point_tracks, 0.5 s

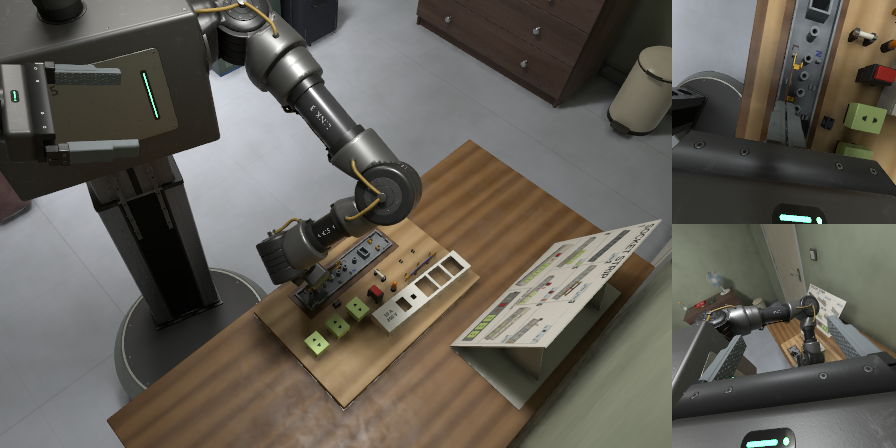R -262 -136 657, 87 -11 48, 36 81 -46, 110. L -42 122 1263, 24 33 91, 69 60 -40, 1. Camera 1157, 3 -58 -81
0: (2.2, 111.8, 0.600)
1: (108.8, 73.3, 0.688)
2: (127.5, 150.4, 0.627)
10: (301.3, 261.6, 1.153)
11: (319.8, 278.3, 1.259)
12: (313.8, 272.6, 1.267)

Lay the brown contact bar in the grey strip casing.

0: (2.6, 111.5, 0.601)
1: (109.1, 73.1, 0.688)
2: (127.9, 150.2, 0.628)
10: (301.4, 262.9, 1.158)
11: (319.7, 279.4, 1.263)
12: (313.9, 273.9, 1.271)
